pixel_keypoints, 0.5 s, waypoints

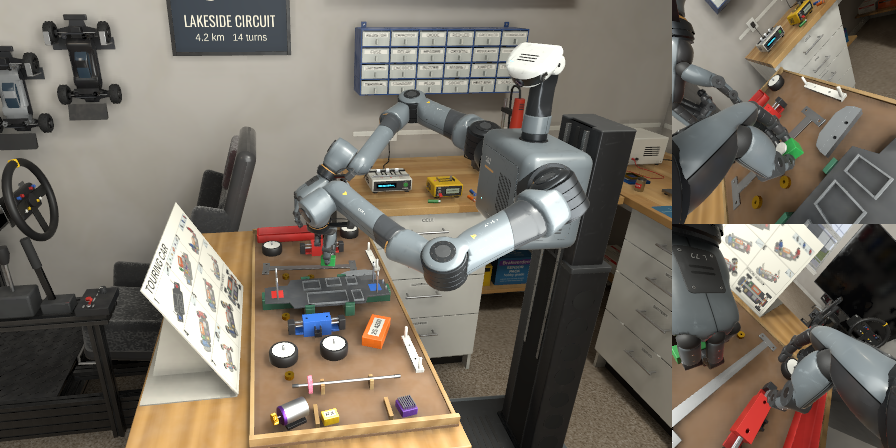R -79 -10 1485, 0 91 41, -95 12 -29, 29, tips 17 15 123, 26 77 124, 6 44 75, -13 41 67. L -22 93 1396, -1 91 41, -12 41 -90, 14, tips 17 -33 123, 25 -64 124, 6 -63 124, -13 -42 57. Base. Camera 737, 1 -91 -41

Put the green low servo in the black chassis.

R472436500482492501464495499t500500500i500500500m500499500r500500500 L502493459503556465500552455t503473488i499514495m500514494r500500500 B500500501
